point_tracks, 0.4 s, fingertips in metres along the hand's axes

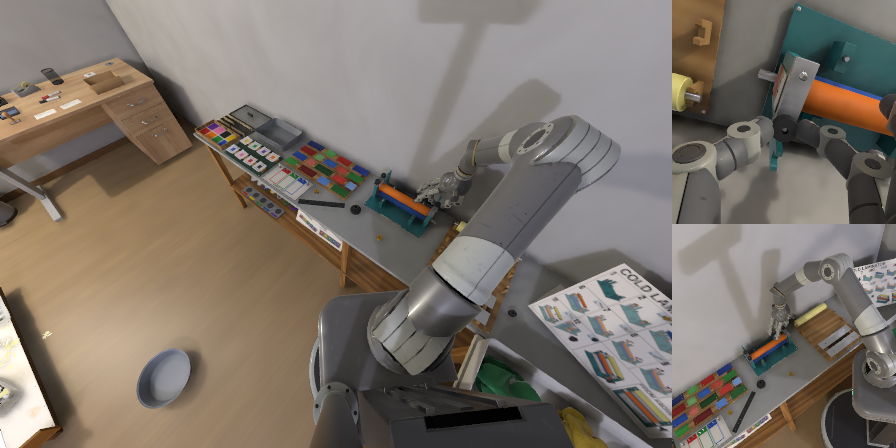R 449 -92 973, -8 50 86, -91 -38 14, 19, tips 0 -21 176, 30 94 176, 0 21 178, -30 95 176. Base. Camera 897, 0 -54 -84
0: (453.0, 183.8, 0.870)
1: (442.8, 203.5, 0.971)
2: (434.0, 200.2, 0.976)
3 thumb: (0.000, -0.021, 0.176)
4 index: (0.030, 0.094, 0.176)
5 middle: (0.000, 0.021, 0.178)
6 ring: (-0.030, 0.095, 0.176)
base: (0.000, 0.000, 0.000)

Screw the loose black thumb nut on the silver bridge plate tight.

0: (453.0, 183.8, 0.870)
1: (441.1, 202.9, 0.972)
2: (435.7, 200.9, 0.975)
3 thumb: (0.000, -0.006, 0.170)
4 index: (0.030, 0.095, 0.176)
5 middle: (0.000, -0.002, 0.168)
